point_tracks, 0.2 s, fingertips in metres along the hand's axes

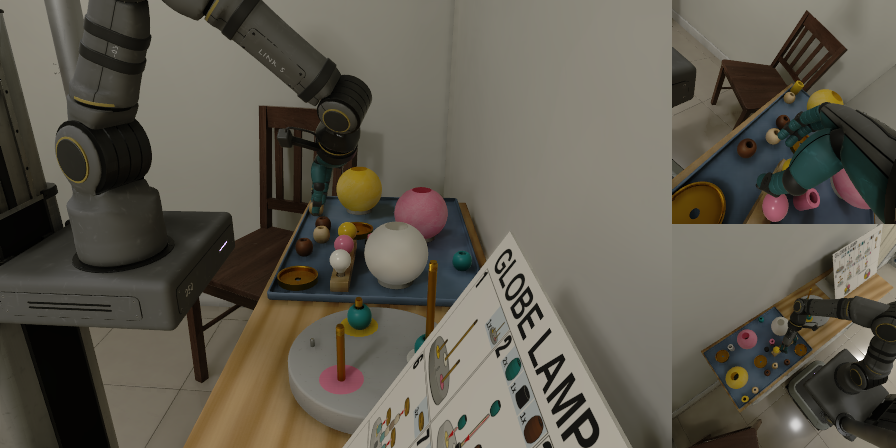R -33 -36 854, -19 91 37, 2 -37 93, 47, tips 12 10 104, 18 69 105, 3 70 106. Base. Camera 410, -3 -93 -38
0: (328.3, 134.1, 0.809)
1: (314.6, 208.6, 0.823)
2: (316.7, 195.7, 0.884)
3 thumb: (0.012, 0.010, 0.104)
4 index: (0.018, 0.069, 0.105)
5 middle: (0.003, 0.070, 0.106)
base: (0.000, 0.000, 0.000)

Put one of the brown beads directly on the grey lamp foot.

0: (323.2, 147.5, 0.860)
1: (312.0, 217.9, 0.869)
2: (308.2, 205.4, 0.930)
